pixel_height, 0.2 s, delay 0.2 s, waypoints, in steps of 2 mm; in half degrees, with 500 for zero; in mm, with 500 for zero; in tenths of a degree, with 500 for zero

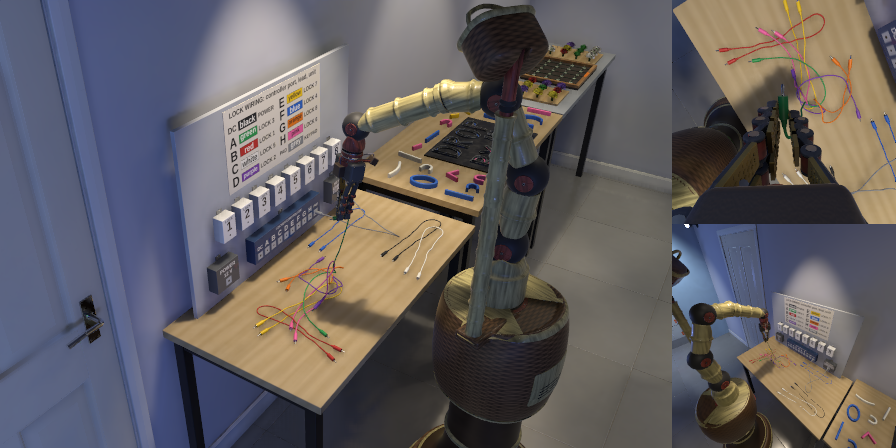R 29 1083 1768, -14 99 -8, -53 -1 85, 11. Base. Camera 1453, 1 54 84, 100 -1 0

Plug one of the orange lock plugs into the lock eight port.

R339172251498512502490 B500500500
